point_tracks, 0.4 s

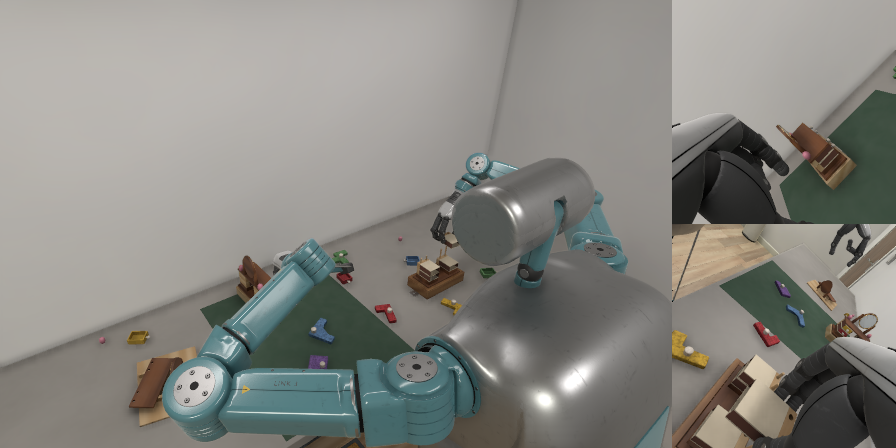R 332 37 1301, -1 86 52, -85 27 -46, 34, tips 15 21 124, 21 70 125, 4 70 125. L -107 147 982, -12 74 66, 50 61 -61, 33, tips 15 -14 124, 16 -80 126, 6 -44 74. Base. Camera 844, 1 -86 -51
0: (452.6, 199.6, 1.239)
1: (453.3, 232.7, 1.313)
2: (440.0, 237.9, 1.288)
3: (0.015, 0.021, 0.124)
4: (0.021, 0.070, 0.125)
5: (0.004, 0.070, 0.125)
10: (289.8, 250.8, 0.903)
11: (292.5, 296.9, 0.966)
12: (282.1, 280.2, 0.998)
13: (0.015, -0.014, 0.124)
14: (0.016, -0.080, 0.126)
15: (0.006, -0.044, 0.074)
base: (0.000, 0.000, 0.000)

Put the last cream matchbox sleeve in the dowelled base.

0: (452.4, 205.5, 1.247)
1: (451.1, 238.7, 1.318)
2: (442.3, 243.0, 1.298)
3: (0.014, 0.029, 0.122)
4: (0.021, 0.065, 0.124)
5: (0.004, 0.068, 0.125)
10: (289.8, 250.8, 0.903)
11: (292.5, 296.9, 0.966)
12: (282.1, 280.1, 0.998)
